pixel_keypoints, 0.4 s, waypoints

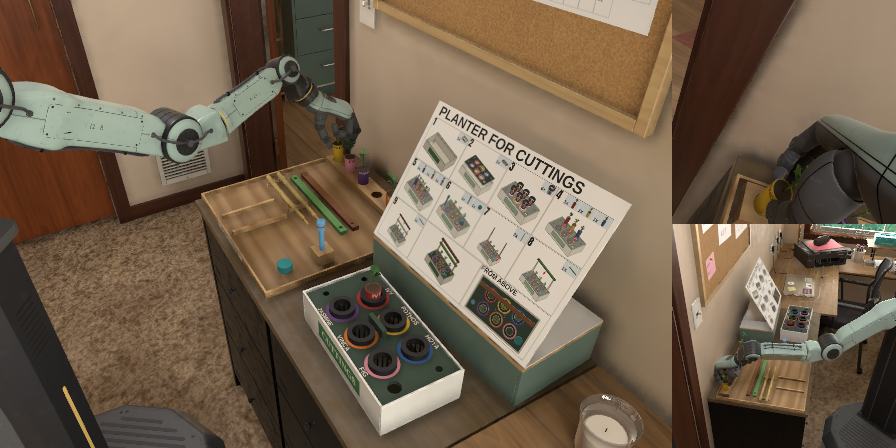R 3 -224 1564, 7 79 61, 97 -19 13, 23, tips 20 36 148, 31 77 150, 8 78 149, -13 48 75. Base. Camera 1604, -2 -80 -60

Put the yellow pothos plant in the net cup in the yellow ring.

R495295475492358477503356475t501508498i500495499m500495499r500501496
